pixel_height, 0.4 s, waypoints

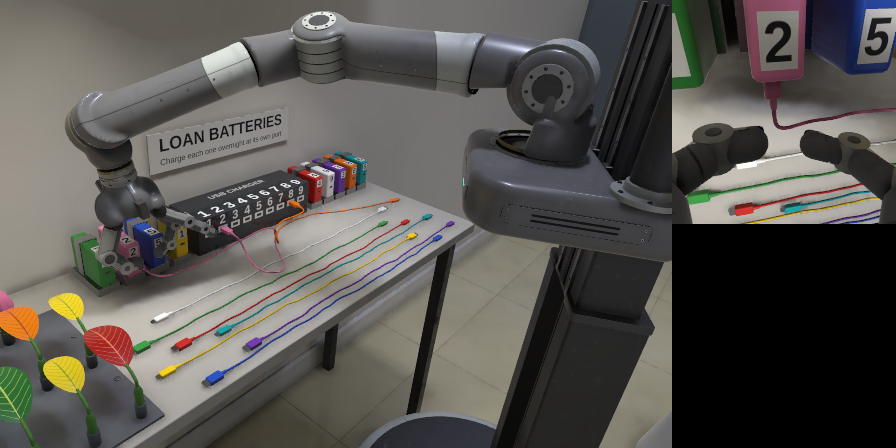R -313 535 836, 17 98 10, 69 -19 70, 22, tips 0 -24 158, 30 120 161, 0 22 160, -30 124 157. Base. Camera 608, 4 46 89, 100 -8 0

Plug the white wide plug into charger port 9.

R189240097499520502499t500500500i500503497m500500500r500500500 B500500500
